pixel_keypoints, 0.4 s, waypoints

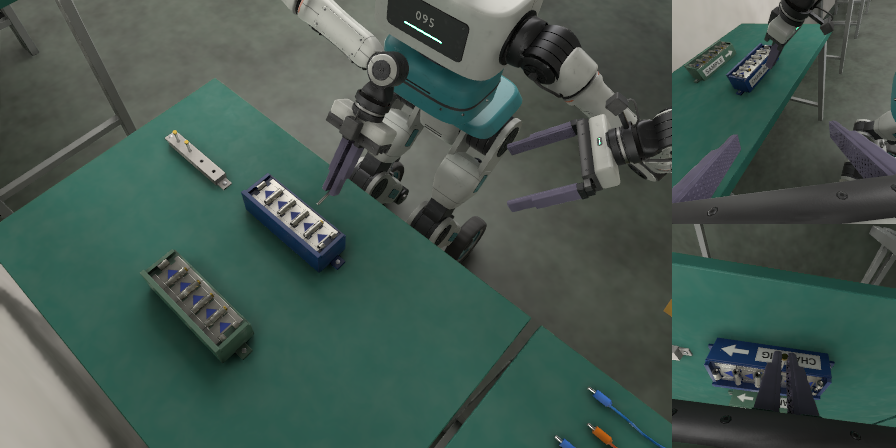R -7 -76 1059, -39 78 48, 73 58 -36, 8. L 334 -90 966, -78 22 58, 19 -81 56, 128. Base. Camera 1790, -1 -52 -86

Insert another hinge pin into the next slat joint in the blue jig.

R512374489485446488491454491 L745398500 B500500500
